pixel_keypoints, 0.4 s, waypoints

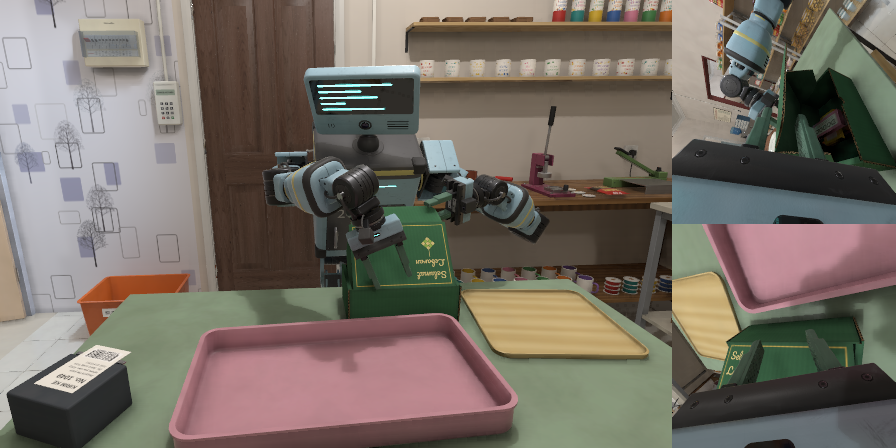R 118 110 898, 38 88 27, -92 38 4, 60. L 231 -31 1052, -86 29 -42, 6 88 47, 34. Base. Camera 472, -1 -96 -27

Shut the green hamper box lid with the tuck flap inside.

R534502500 L615437501584489521581453495 B501500500
